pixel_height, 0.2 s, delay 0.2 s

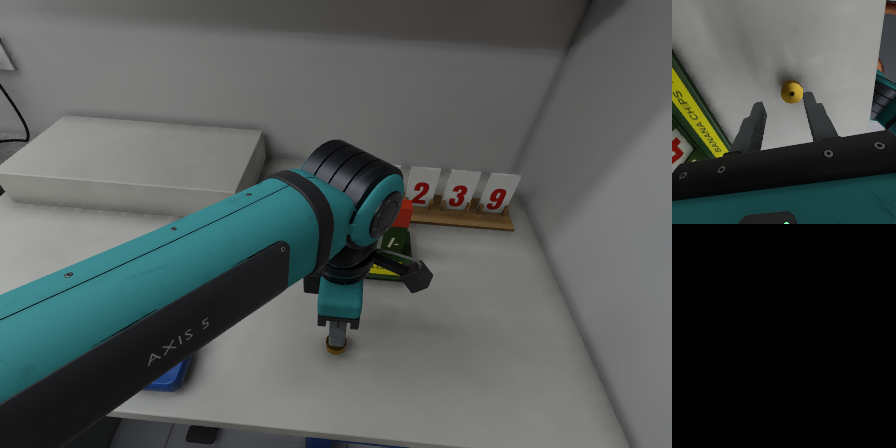R 21 443 274, 0 100 0, -8 0 -100, 44. Camera 497, 3 69 72, 100 -4 0

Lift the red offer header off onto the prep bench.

R344246131500500500500
